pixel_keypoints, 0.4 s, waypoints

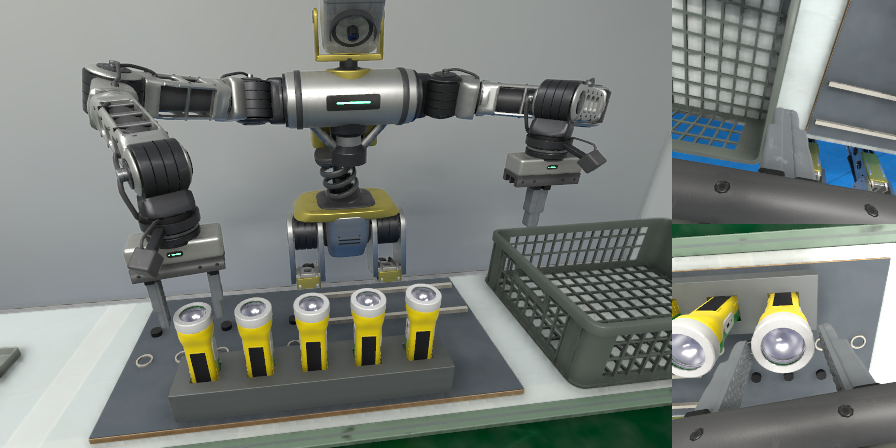R -200 123 527, 2 90 44, -96 14 -24, 59. L 355 -8 691, 2 90 44, -99 7 -9, 0. Base. Camera 520, -2 -90 -44

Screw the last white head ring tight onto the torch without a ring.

R339516501381629481332630520 L707396500 B500500500
